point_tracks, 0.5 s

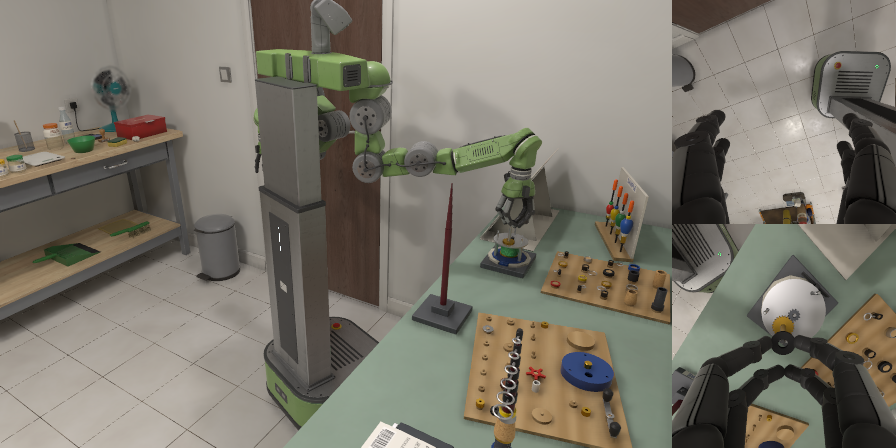R 560 -6 1558, 3 91 41, 99 -9 13, 21, tips 18 -19 146, 18 18 146, -18 7 143, -18 -7 143. L -302 -225 2206, 3 91 41, 58 32 -75, 126, tips 18 74 147, 18 -74 147, -18 -74 147, -18 74 147. Base. Camera 820, -3 -91 -41
0: (518.0, 185.3, 1.508)
1: (507.0, 221.8, 1.556)
2: (519.5, 220.7, 1.561)
3: (0.018, -0.019, 0.146)
4: (0.018, 0.018, 0.146)
5: (-0.018, 0.007, 0.143)
6: (-0.018, -0.007, 0.143)
10: (264.9, 146.1, 2.156)
11: (275.1, 176.6, 2.151)
12: (259.6, 168.5, 2.261)
13: (0.018, 0.074, 0.147)
14: (0.018, -0.074, 0.147)
15: (-0.018, -0.074, 0.147)
16: (-0.018, 0.074, 0.147)
base: (0.000, 0.000, 0.000)

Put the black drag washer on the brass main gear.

0: (517.2, 192.8, 1.518)
1: (508.5, 228.6, 1.566)
2: (516.4, 227.9, 1.570)
3: (0.018, -0.013, 0.144)
4: (0.018, 0.008, 0.143)
5: (-0.018, 0.006, 0.143)
6: (-0.018, -0.006, 0.143)
